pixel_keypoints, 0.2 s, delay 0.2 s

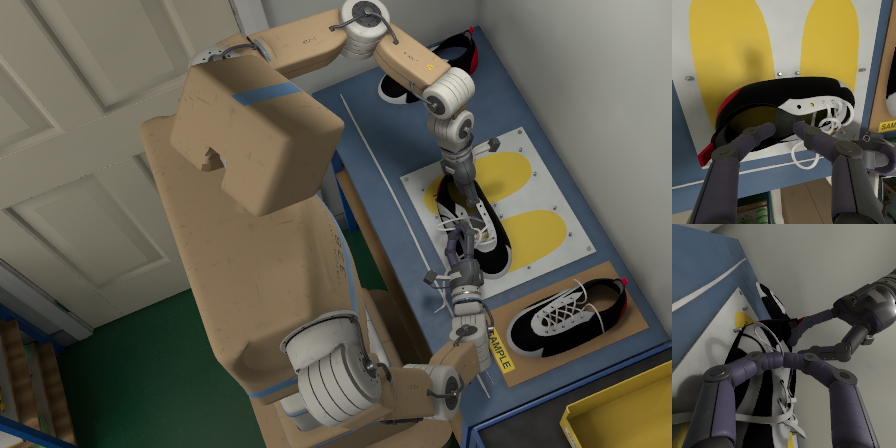R 256 1 1722, -5 -90 43, 29 -42 -86, 0, tips 0 -8 131, 0 4 132. L 275 -60 1727, 25 55 79, 32 72 -61, 20, tips 0 19 146, 0 -18 146. Base. Camera 1660, -12 -41 -90

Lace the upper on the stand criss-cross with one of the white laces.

Rt500506496i500490494 L618412520632476513627461513t500500500i500499500 B500500500
